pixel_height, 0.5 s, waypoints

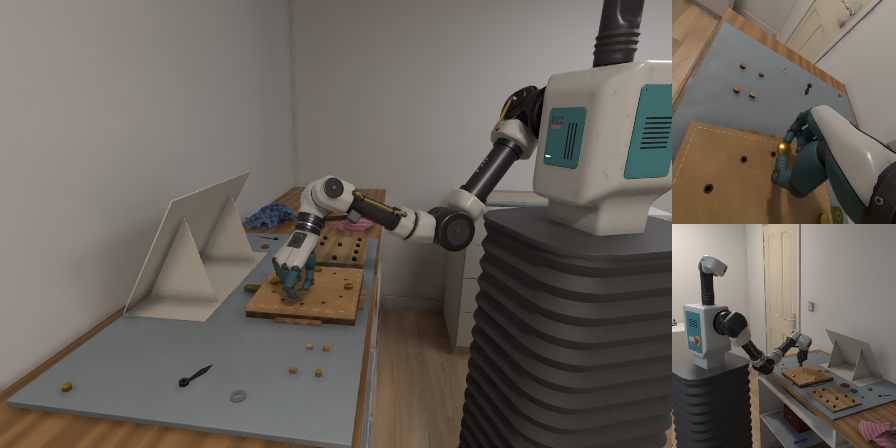R -78 373 725, 0 100 0, -49 0 -87, 8, tips 17 30 107, 18 62 108, 6 45 63, -10 43 56, -22 42 51. Base. Camera 434, 0 28 96, 100 0 0

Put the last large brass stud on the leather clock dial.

R300302043500500500492t500505497i501493497m500500501r500499500l500500500 B500500500
